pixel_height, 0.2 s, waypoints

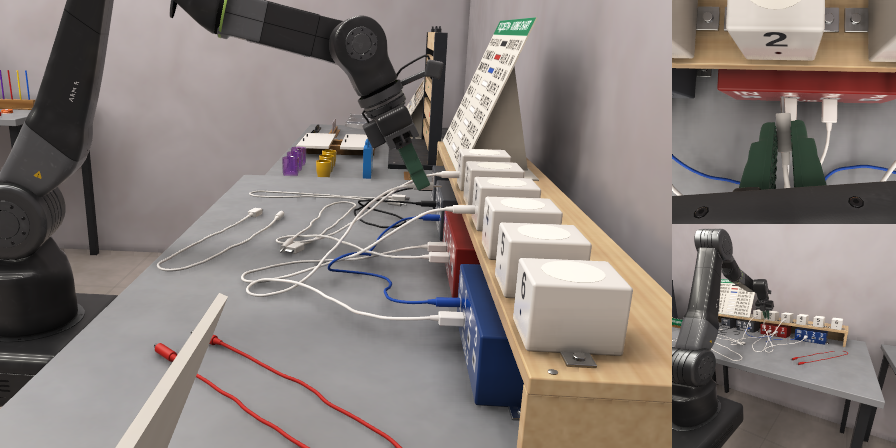R 133 219 985, 45 89 1, 2 0 -100, 11. Base. Camera 362, 0 28 96, 100 -1 0

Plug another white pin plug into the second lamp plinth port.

R435181138500512500497 B500500500
